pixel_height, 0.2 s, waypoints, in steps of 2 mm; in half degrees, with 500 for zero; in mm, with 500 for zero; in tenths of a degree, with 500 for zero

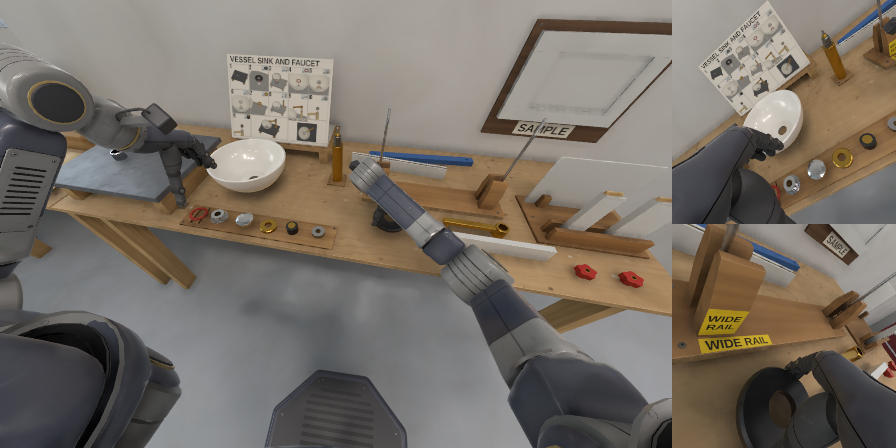R 174 533 489, 3 100 -3, 89 -1 46, 96, tips 15 -12 123, 21 107 124, 4 108 125, -16 131 109, -33 111 97. L -292 296 376, 0 100 0, -13 0 -99, 96, tips 15 12 123, 21 -106 124, 4 -106 125, -13 -107 122, -28 -104 102. Base. Camera 1330, 0 76 65, 100 0 0

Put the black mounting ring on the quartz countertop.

R389216399500500500494t500515504i500490503m500497501r500500500l500500500 L195179517500500500500
